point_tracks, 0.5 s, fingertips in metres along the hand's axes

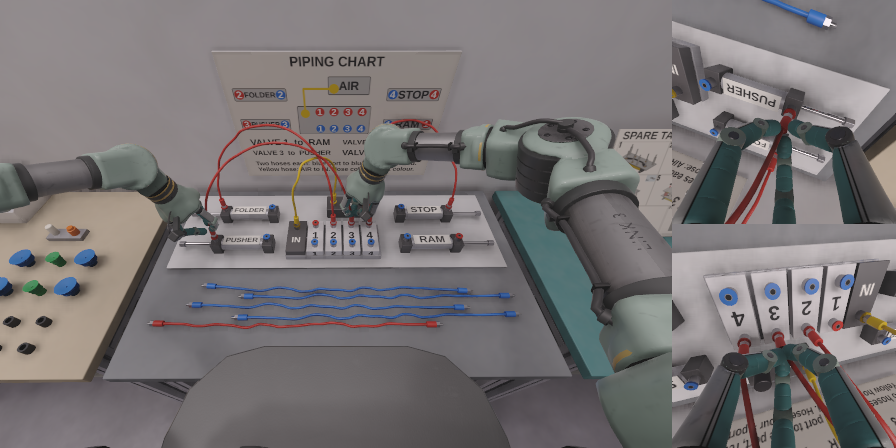R 46 -34 756, -22 50 84, -79 -59 15, 0, tips 0 -6 143, 7 2 148, -7 2 148. L -329 6 726, 19 47 86, -68 70 -23, 11, tips 0 14 146, 12 -6 146, -12 -6 146. Base. Head 0 50. Camera 672, 0 -64 -77
0: (366.2, 182.0, 0.656)
1: (355.2, 212.4, 0.755)
2: (349.2, 208.0, 0.758)
3 thumb: (0.000, -0.006, 0.143)
4 index: (0.007, 0.002, 0.148)
5 middle: (-0.007, 0.002, 0.148)
10: (174.1, 199.8, 0.622)
11: (201.2, 229.6, 0.722)
12: (210.8, 221.1, 0.729)
13 thumb: (0.000, 0.014, 0.146)
14 index: (0.012, -0.006, 0.146)
15 middle: (-0.012, -0.006, 0.146)
base: (0.000, 0.000, 0.000)
head: (0.000, 0.874)

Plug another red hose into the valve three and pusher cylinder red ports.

0: (366.0, 182.7, 0.657)
1: (358.0, 215.1, 0.754)
2: (346.4, 206.7, 0.760)
3 thumb: (0.000, 0.006, 0.137)
4 index: (-0.020, -0.011, 0.128)
5 middle: (0.021, -0.012, 0.127)
10: (178.0, 196.6, 0.624)
11: (203.8, 227.3, 0.723)
12: (214.5, 217.8, 0.731)
13 thumb: (0.000, 0.014, 0.147)
14 index: (0.014, -0.008, 0.146)
15 middle: (-0.013, -0.007, 0.147)
